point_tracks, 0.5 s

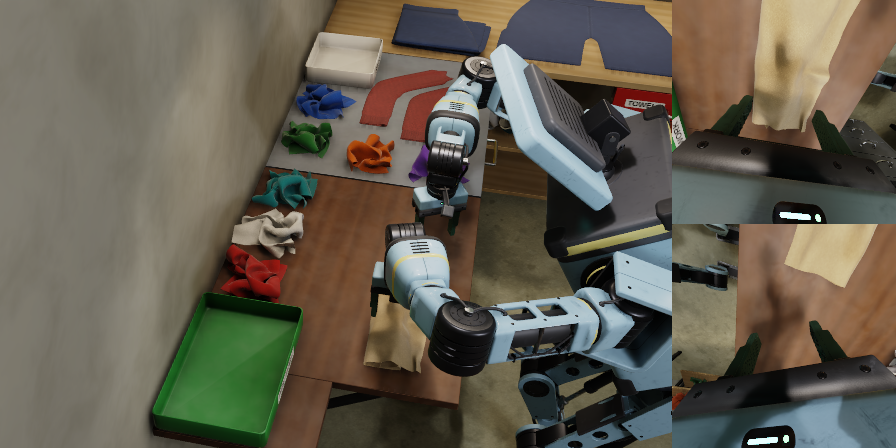R 224 18 1893, -3 75 67, -96 16 -22, 69. L 128 188 1753, -3 75 66, 98 15 -13, 84. Base. Camera 1387, 3 -75 -67
0: (440.2, 190.0, 1.813)
1: (452.3, 227.7, 1.903)
2: (415.6, 234.1, 1.883)
10: (400.6, 272.1, 1.674)
11: (420.6, 316.9, 1.746)
12: (371.4, 308.5, 1.760)
base: (0.000, 0.000, 0.000)

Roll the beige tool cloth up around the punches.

0: (426.1, 211.8, 1.788)
1: (443.3, 253.9, 1.867)
2: (397.8, 250.8, 1.870)
10: (400.6, 286.8, 1.641)
11: (421.9, 331.9, 1.713)
12: (370.3, 323.2, 1.727)
